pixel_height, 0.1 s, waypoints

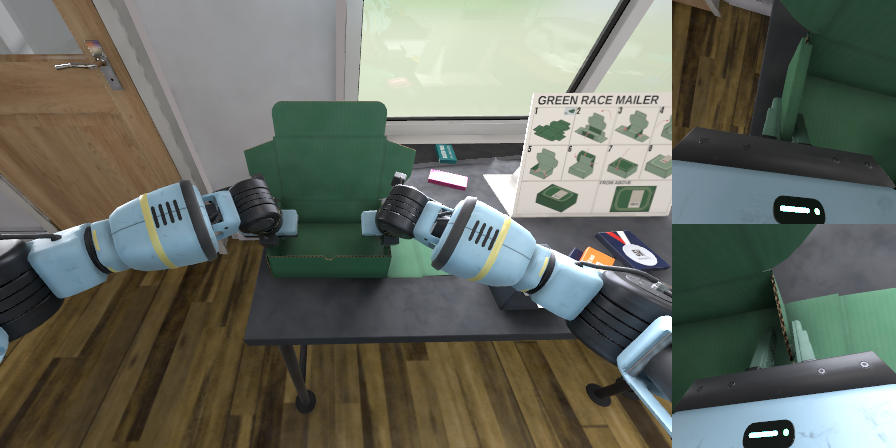R 107 481 444, -2 82 57, 100 -1 4, 24. L -135 483 431, 0 88 48, 100 -1 1, 9. Base. Head 0 46. Camera 508, 0 72 69, 100 0 0

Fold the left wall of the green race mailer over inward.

R384216082500500500500 L279234024500500500495 B500500500 E501500
